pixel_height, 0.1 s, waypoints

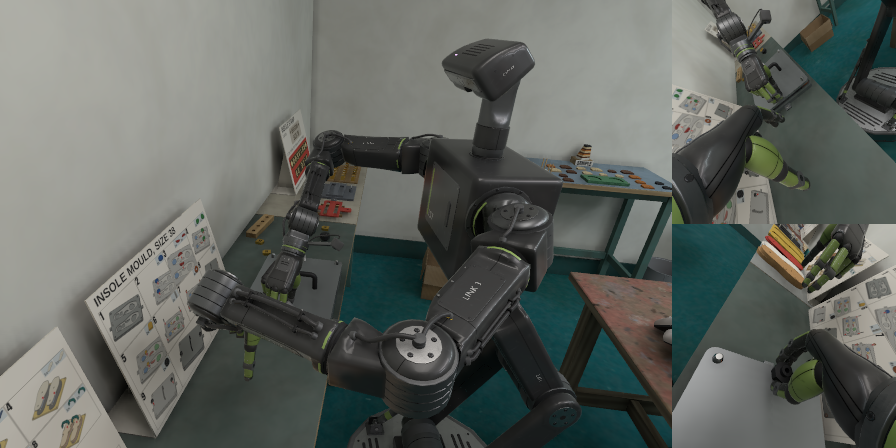R -92 638 819, -6 100 -5, -36 -7 -93, 27, tips 15 24 125, 23 64 125, 6 66 125, -10 43 56, -22 42 51. L -121 561 600, 0 100 1, -15 1 -99, 96, tips 22 8 124, 24 -105 125, 6 -105 125, -10 -41 68, -22 -39 62. Base. Camera 699, 2 44 90, 100 -5 0

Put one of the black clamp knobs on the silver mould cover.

R283310062501500500486t500504499i500498500m500498500r500500500l500500500 L255347138500494500485t494489500i500511501m500509500r500500499l501499498 B500499500
